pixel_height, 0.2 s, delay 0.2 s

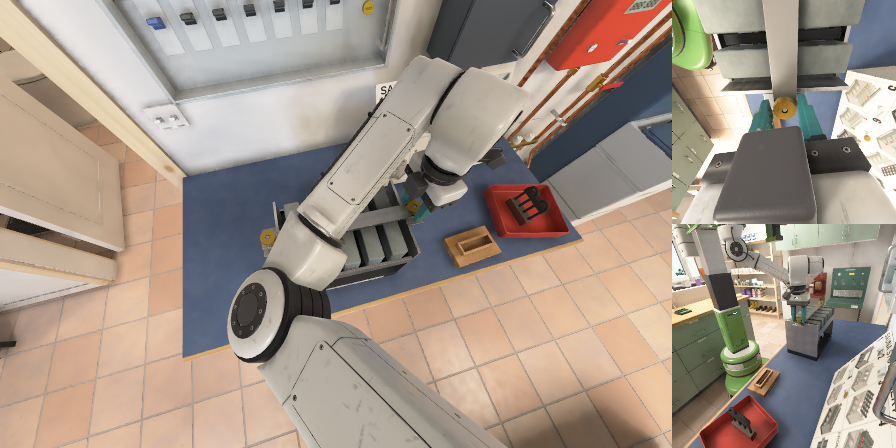R 164 412 224, -1 100 0, -36 -1 93, 37. Camera 649, 0 91 41, 100 0 0

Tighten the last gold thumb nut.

R413205238500492500473
